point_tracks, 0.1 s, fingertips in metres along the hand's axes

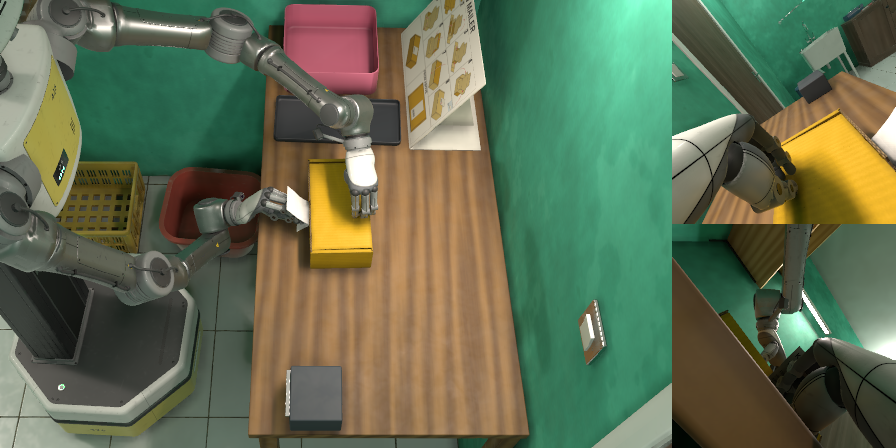R -92 -25 1850, 93 36 5, 27 -59 -76, 11, tips 15 32 134, 25 61 136, 6 58 135, -11 54 131. L 51 -35 1802, 2 72 69, -21 -68 71, 6, tips 17 -40 134, 25 -62 136, 6 -62 136, -11 -63 132. Base. Camera 2418, 4 -52 -85
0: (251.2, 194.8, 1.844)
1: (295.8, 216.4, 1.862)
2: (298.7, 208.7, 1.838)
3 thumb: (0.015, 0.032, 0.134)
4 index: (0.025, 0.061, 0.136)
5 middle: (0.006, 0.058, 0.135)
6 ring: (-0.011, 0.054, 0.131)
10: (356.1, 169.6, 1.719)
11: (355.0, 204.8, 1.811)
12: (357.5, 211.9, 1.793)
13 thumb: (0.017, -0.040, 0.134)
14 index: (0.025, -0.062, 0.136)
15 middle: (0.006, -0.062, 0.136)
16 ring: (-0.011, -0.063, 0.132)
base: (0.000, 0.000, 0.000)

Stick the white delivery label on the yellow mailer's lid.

0: (251.5, 194.8, 1.844)
1: (296.6, 215.2, 1.858)
2: (298.5, 210.2, 1.842)
3 thumb: (0.016, 0.046, 0.130)
4 index: (0.024, 0.053, 0.133)
5 middle: (0.006, 0.056, 0.134)
10: (355.5, 171.1, 1.727)
11: (353.5, 203.9, 1.825)
12: (357.4, 215.4, 1.796)
13 thumb: (0.014, -0.024, 0.136)
14 index: (0.025, -0.061, 0.136)
